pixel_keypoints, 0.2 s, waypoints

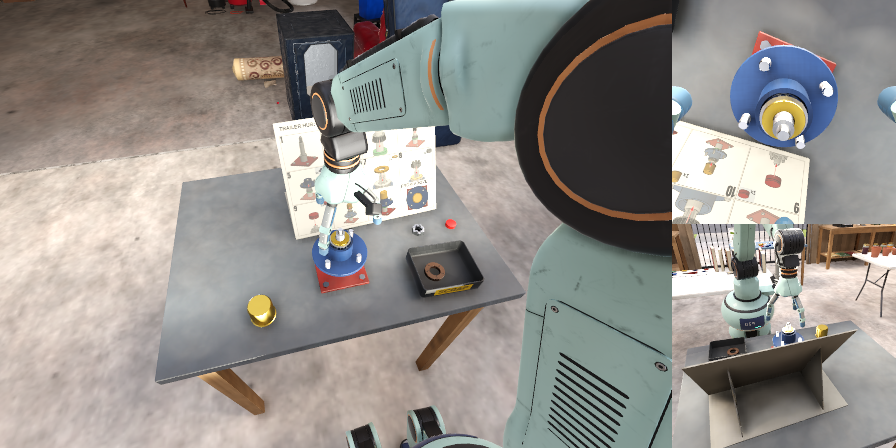R 10 -7 610, 0 63 77, -100 6 -6, 136, tips 0 -76 148, 66 39 148, -66 38 148. Base. Camera 650, 0 -64 -77

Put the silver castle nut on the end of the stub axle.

R505428500542490500464497500t500493499i505503499m495503499 B500500500
